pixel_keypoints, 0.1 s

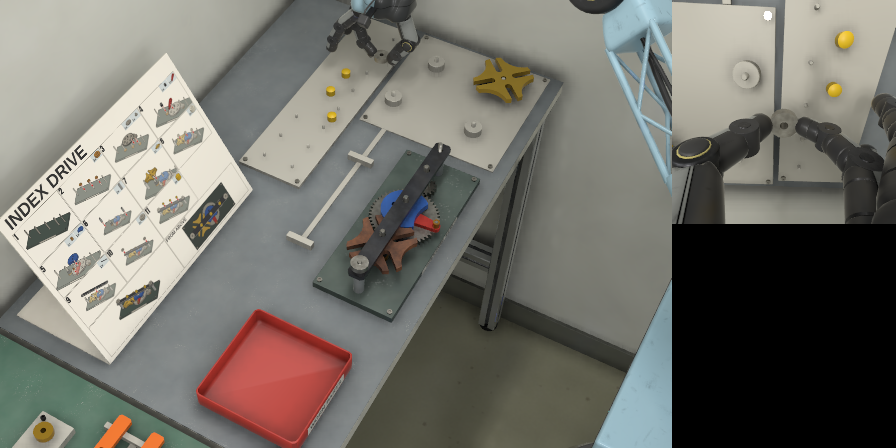R 89 -335 1952, -1 64 77, -87 -39 31, 22, tips 0 -24 176, 30 94 176, 0 22 178, -30 94 176. Base. Camera 1371, 0 -63 -78

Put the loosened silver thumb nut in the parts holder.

R541164519544240520532233518t500509497m500487495r500500500 B500500500
